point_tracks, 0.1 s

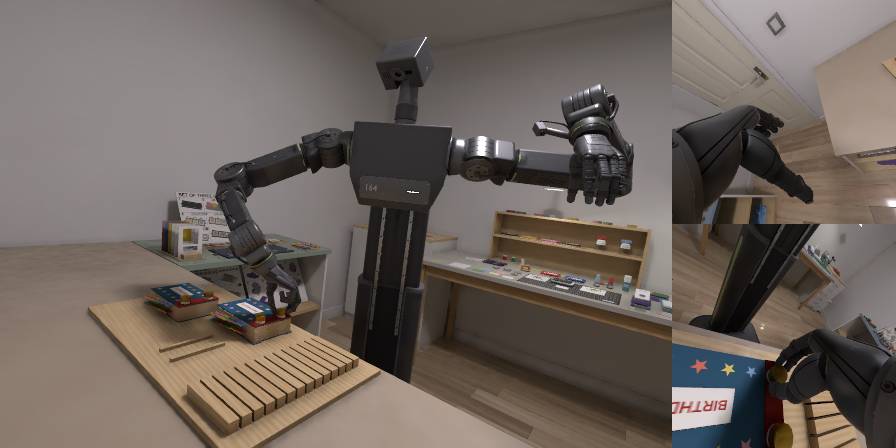R -138 213 872, -11 99 11, 94 7 33, 22, tips 12 23 104, 20 58 105, 5 57 105, -8 34 54, -18 33 49. L 428 -45 608, -10 99 12, 29 -8 95, 81, tips 13 10 103, 18 -89 104, 3 -90 105, -11 -90 102, -24 -88 86. Base. Camera 400, 10 -99 -12
0: (284.7, 261.2, 0.859)
1: (271.7, 308.1, 0.865)
2: (288.2, 308.0, 0.879)
3: (0.012, 0.023, 0.104)
4: (0.020, 0.058, 0.105)
5: (0.005, 0.057, 0.105)
6: (-0.008, 0.034, 0.054)
7: (-0.018, 0.033, 0.049)
10: (593.5, 126.9, 0.594)
11: (570.0, 196.7, 0.656)
12: (592.5, 197.4, 0.560)
13: (0.013, 0.010, 0.103)
14: (0.018, -0.089, 0.104)
15: (0.003, -0.090, 0.105)
16: (-0.011, -0.090, 0.102)
17: (-0.024, -0.088, 0.086)
base: (0.000, 0.000, 0.000)

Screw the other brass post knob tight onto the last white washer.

0: (284.9, 260.8, 0.857)
1: (275.8, 308.0, 0.865)
2: (284.8, 307.1, 0.878)
3: (0.013, 0.037, 0.100)
4: (0.019, 0.051, 0.103)
5: (0.005, 0.050, 0.103)
6: (-0.009, 0.034, 0.052)
7: (-0.017, 0.033, 0.047)
10: (593.5, 126.9, 0.594)
11: (570.1, 196.7, 0.656)
12: (592.5, 197.4, 0.560)
